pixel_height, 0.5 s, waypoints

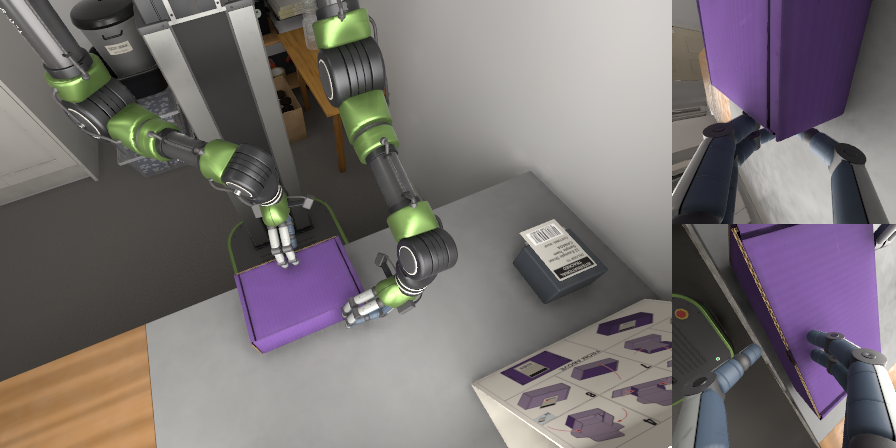R -157 673 385, 16 89 -43, 4 -44 -90, 52, tips 0 -34 146, 12 33 147, -12 37 146. L -20 708 239, -75 62 -24, 59 79 18, 13, tips 0 15 145, 12 -15 147, -12 -15 147. Base. Camera 753, -7 83 56, 100 8 0

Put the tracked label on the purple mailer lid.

R285244120498491499479t500512500i500488500m500485500 L375305097498494502519t500512500i500489500m500488500
